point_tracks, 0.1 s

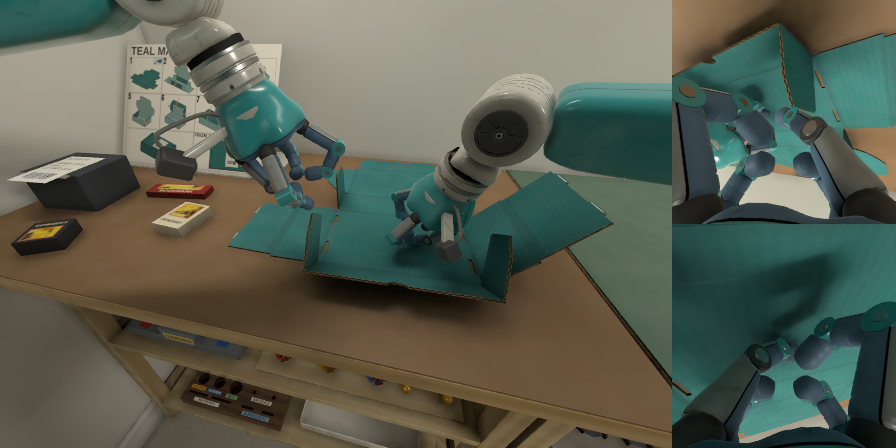R 119 25 415, -21 57 79, -50 -76 42, 0, tips 0 9 118, 19 0 91, 0 20 91, -19 0 91. L -34 -29 305, 42 73 54, -90 40 16, 6, tips 0 0 124, 19 0 91, 0 -19 91, -20 0 91. Base. Head 13 34. Camera 258, 0 -83 -56
0: (451.4, 187.0, 0.320)
1: (413.1, 243.3, 0.411)
2: (405.3, 233.5, 0.419)
3: (0.000, 0.009, 0.118)
4: (0.019, 0.000, 0.091)
5: (0.000, 0.020, 0.091)
6: (-0.019, 0.000, 0.091)
10: (243.4, 97.3, 0.240)
11: (296.1, 202.9, 0.307)
12: (315.4, 193.9, 0.303)
13: (0.000, 0.000, 0.124)
14: (0.019, 0.000, 0.091)
15: (0.000, -0.019, 0.091)
16: (-0.020, 0.000, 0.091)
base: (0.000, 0.000, 0.000)
head: (0.220, 0.599)

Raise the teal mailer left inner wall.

0: (447.6, 200.7, 0.331)
1: (421.2, 265.0, 0.411)
2: (397.2, 235.3, 0.438)
3: (0.000, -0.036, 0.133)
4: (0.020, 0.000, 0.091)
5: (0.000, 0.019, 0.092)
6: (-0.020, 0.000, 0.091)
10: (220.7, 96.6, 0.237)
11: (278.8, 201.4, 0.308)
12: (297.7, 191.0, 0.307)
14: (0.020, 0.000, 0.091)
15: (0.000, -0.020, 0.092)
